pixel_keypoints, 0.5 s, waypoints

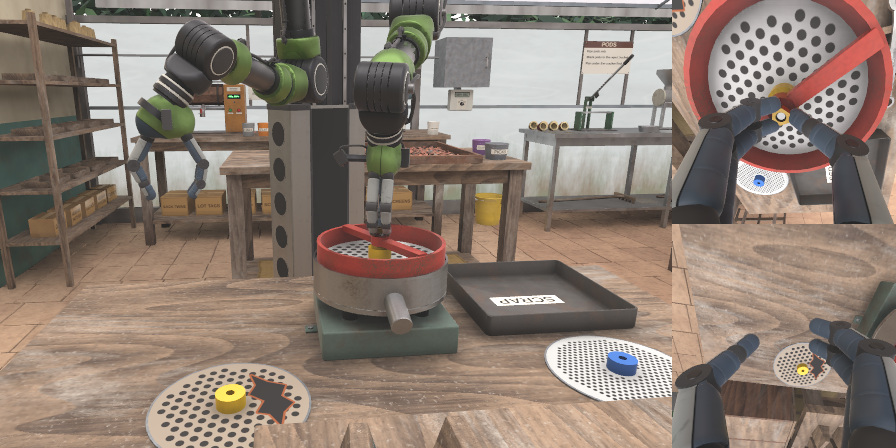R -275 -57 828, 0 97 25, 94 -9 34, 50, tips 0 -34 146, 12 33 147, -12 33 147. L 77 3 848, -3 98 18, 21 -17 96, 7, tips 0 13 145, 12 -12 146, -12 -11 146. Base. Camera 1189, 0 -97 -26

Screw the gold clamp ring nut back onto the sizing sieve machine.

R330338500312449499359446501t500500500i500500500m500500500 L553397487551502483540501511t500489496i500505498m500506498 B500500500
